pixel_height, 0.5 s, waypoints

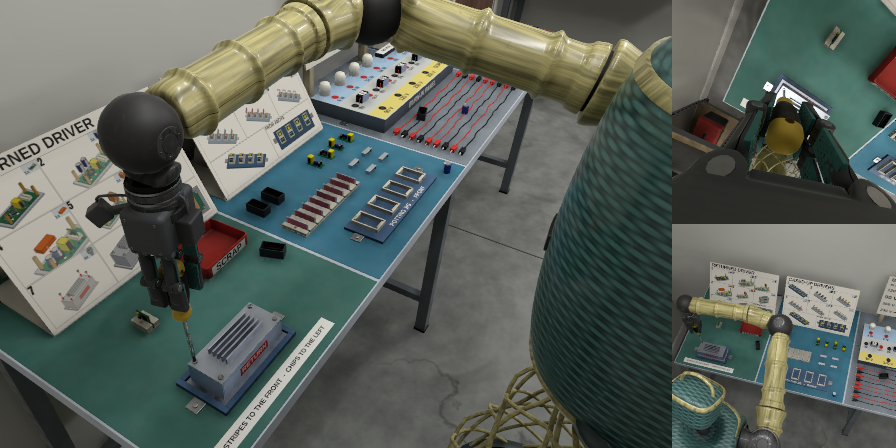R -201 511 498, 0 100 -1, 25 1 97, 31. Base. Camera 726, 2 62 78, 100 -3 0

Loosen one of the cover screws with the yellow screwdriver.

R175281221499427501495 B500500500
